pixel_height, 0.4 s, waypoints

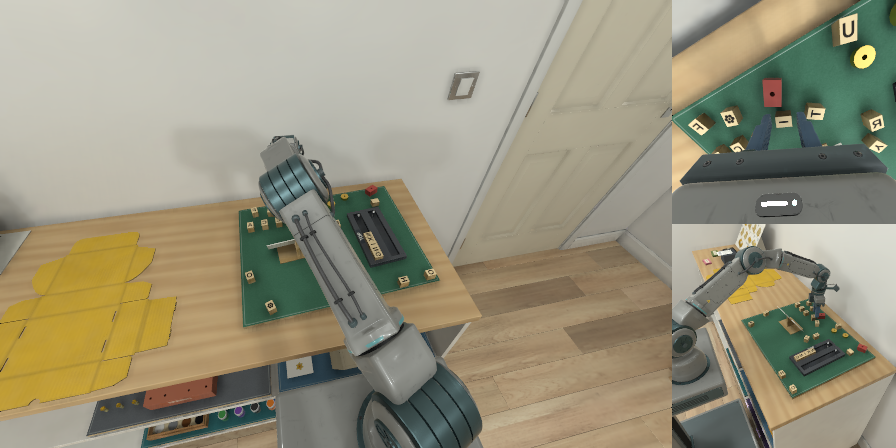R -140 660 704, 0 100 0, 99 0 -15, 36. Base. Camera 718, 0 72 69, 100 0 0

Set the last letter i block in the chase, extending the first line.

R292208059500498500500 B500500500
